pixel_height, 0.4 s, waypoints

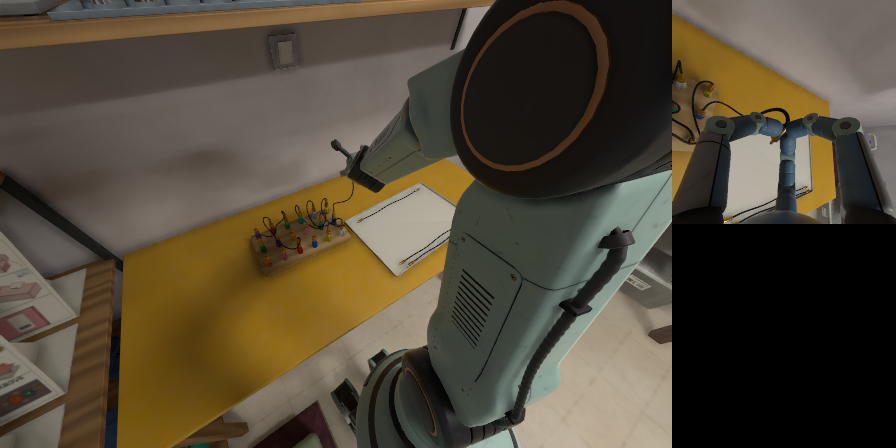R 70 405 594, 0 54 84, 93 -31 20, 4, tips 0 -11 132, 8 7 132, -4 8 131. Base. Head -34 49. Camera 713, 0 75 66, 100 0 0

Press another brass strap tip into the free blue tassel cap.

R332165345531531531496t500513492i486489487m511488488 B500500500 E505499
